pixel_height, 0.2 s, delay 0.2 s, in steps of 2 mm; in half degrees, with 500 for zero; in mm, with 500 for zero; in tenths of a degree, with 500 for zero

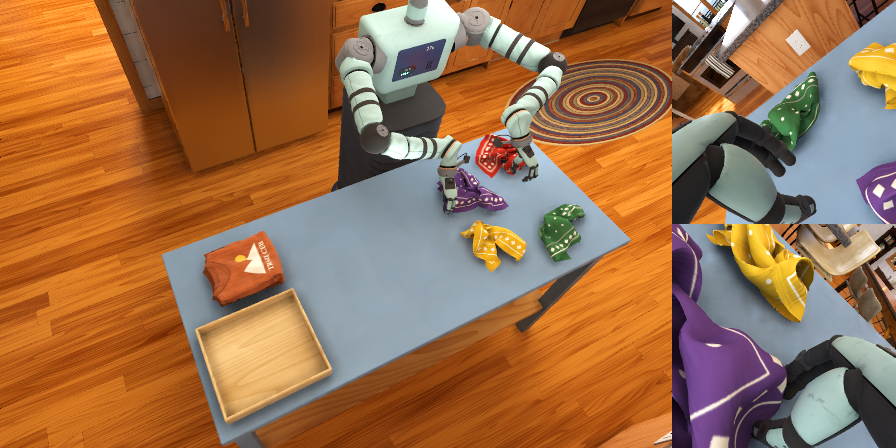R 424 1244 946, 0 100 0, 8 0 -100, 30, tips 13 18 105, 17 61 105, 4 61 105. L 650 1126 985, -1 100 0, -71 0 71, 30, tips 13 -18 105, 18 -60 105, 3 -60 105. Base. Camera 2098, 2 82 57, 100 -3 0

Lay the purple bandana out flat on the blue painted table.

R446203428500500500499t500500500i500500500m500500500 L519174486500500500499t500499499i500500500m500500500 B500500500
